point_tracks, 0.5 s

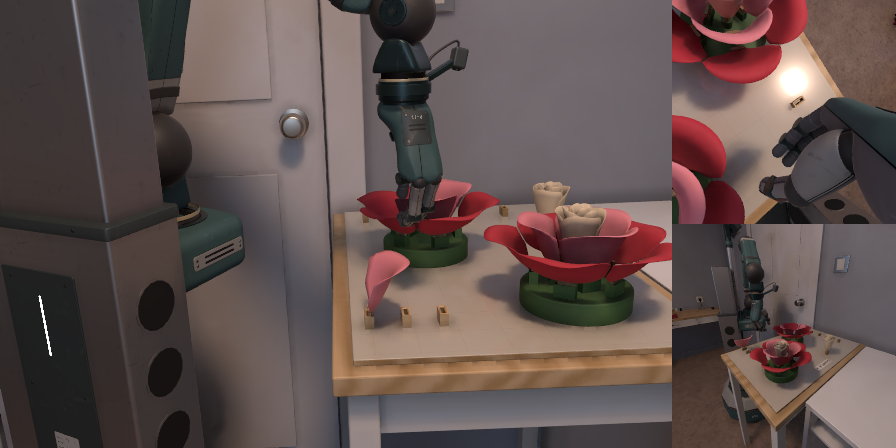R 93 -29 806, -10 61 79, 20 79 -58, 24, tips 16 27 125, 21 67 125, 4 66 125. Base. Camera 329, -5 -96 -27
0: (426.2, 134.4, 0.712)
1: (401.6, 188.1, 0.819)
2: (410.8, 213.9, 0.793)
3: (0.016, 0.027, 0.125)
4: (0.021, 0.067, 0.125)
5: (0.004, 0.066, 0.125)
base: (0.000, 0.000, 0.000)

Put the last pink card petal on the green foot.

0: (472.6, 141.9, 0.698)
1: (401.8, 205.0, 0.767)
2: (428.1, 228.8, 0.756)
5: (0.004, 0.067, 0.125)
